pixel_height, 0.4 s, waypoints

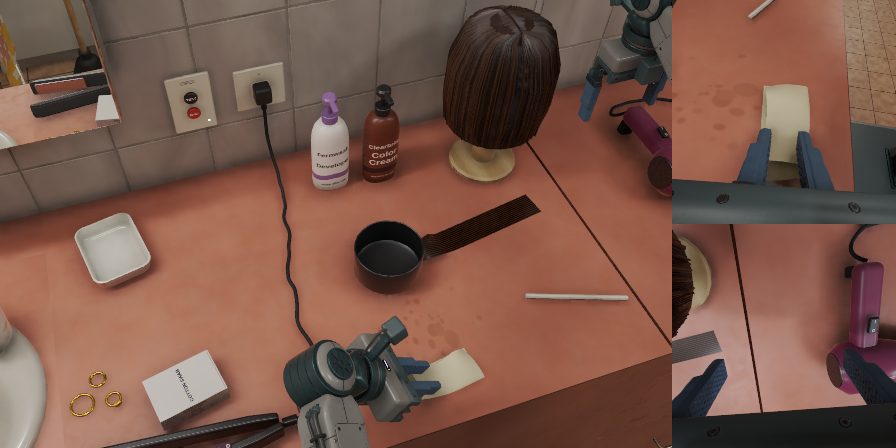R 455 778 871, 0 100 0, 95 0 32, 110. L 125 924 462, 70 64 31, 40 0 -92, 24. Camera 947, 0 78 63, 100 0 0

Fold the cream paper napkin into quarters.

R617103169 L423387013500482501500
